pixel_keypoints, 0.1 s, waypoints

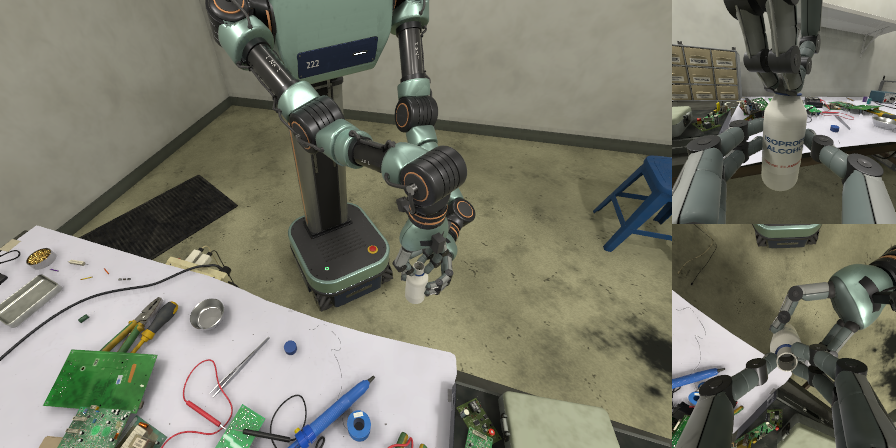R 166 87 618, 10 67 74, 90 -38 22, 13, tips 0 -14 144, 12 16 146, -12 15 146. L 178 124 668, -57 62 -54, -82 -38 43, 37, tips 0 27 145, 12 -27 146, -12 -28 147. Camera 688, -6 -69 -72

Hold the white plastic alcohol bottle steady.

R587504500573568499588556501t500496500i500504500m500504500 L601529500571576495589589505t500475489i500521493m500523493
